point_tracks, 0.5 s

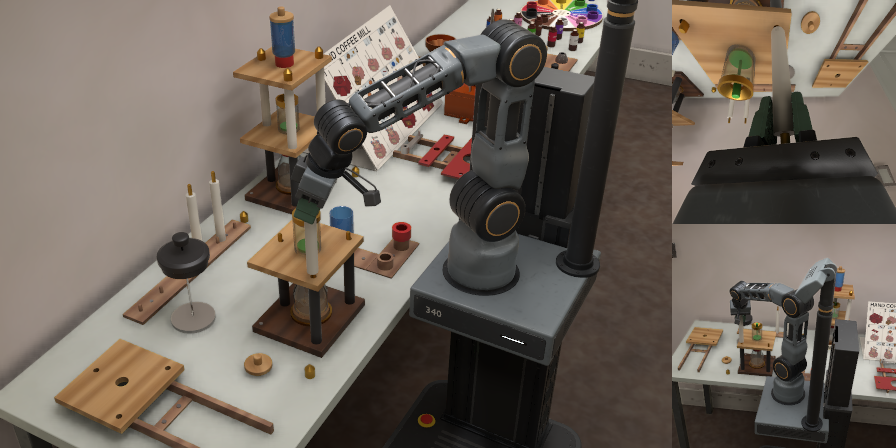R -51 -26 1529, -31 73 61, -26 55 -79, 21. Base. Camera 2006, -3 -82 -57
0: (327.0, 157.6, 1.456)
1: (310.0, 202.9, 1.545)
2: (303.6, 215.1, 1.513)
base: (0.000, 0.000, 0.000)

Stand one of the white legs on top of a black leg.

0: (327.2, 169.5, 1.470)
1: (308.8, 216.8, 1.551)
2: (305.7, 222.9, 1.535)
